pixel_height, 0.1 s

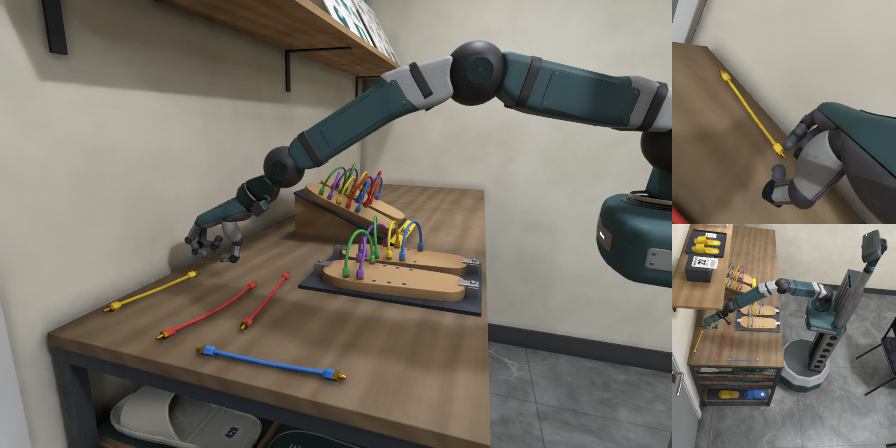R -239 266 742, -16 99 2, -97 -16 16, 14, tips 17 25 106, 18 65 107, 6 43 73. Base. Camera 307, 0 25 97, 100 -1 0

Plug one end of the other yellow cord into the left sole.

R210261039492509501499t500501501i499502501m500500501 B500500500
